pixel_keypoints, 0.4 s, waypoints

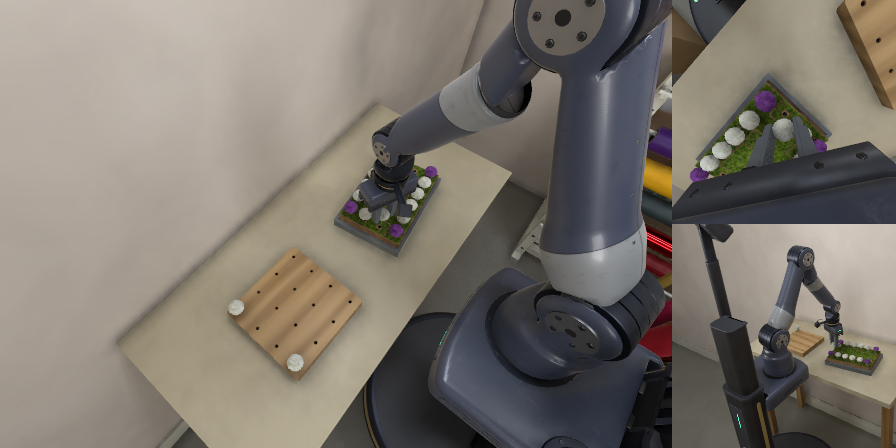R 105 -23 793, 0 52 86, -88 41 -25, 28. Base. Camera 770, -1 -52 -86

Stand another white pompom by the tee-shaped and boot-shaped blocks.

R551434502552479500538488503 B500500500
